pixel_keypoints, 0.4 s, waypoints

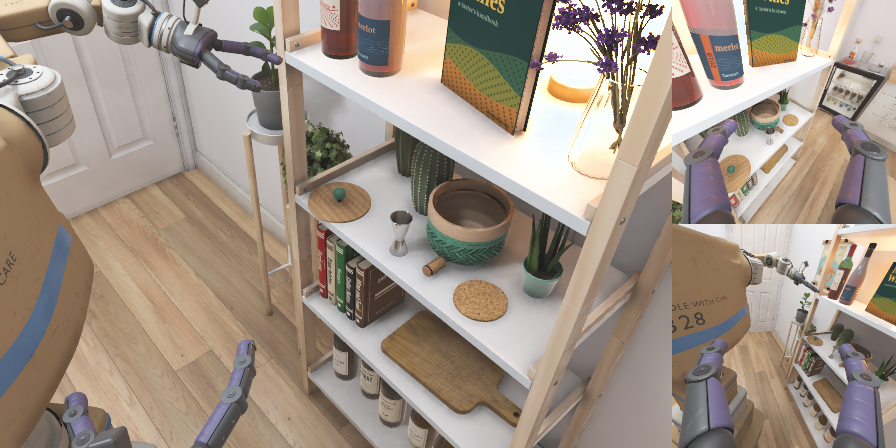R -147 133 497, -22 -51 83, 96 -28 8, 126, tips 0 -74 146, 0 74 147. L -116 -246 943, 93 36 5, -16 54 -83, 112, tips 0 65 146, 0 -64 147. Camera 826, -1 -75 -66

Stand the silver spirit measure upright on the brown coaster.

R325891502 L387267531448326547459297527t500491500i500516500
